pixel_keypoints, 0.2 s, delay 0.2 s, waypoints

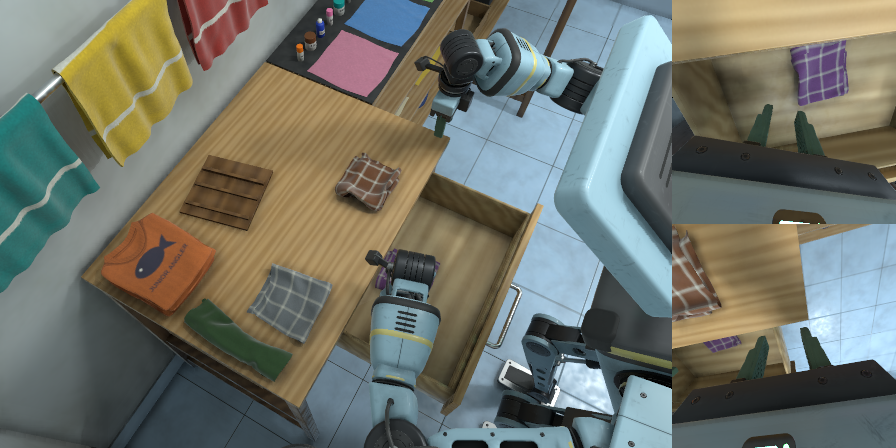R 251 -233 1166, 2 48 88, 48 -77 41, 46. L 147 159 1095, 4 36 93, 76 -62 20, 32. Base. Camera 1811, -2 -48 -88

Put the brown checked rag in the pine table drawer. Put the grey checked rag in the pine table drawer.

R614295499599365499610336499 L571585494574596494556617494 B500500500
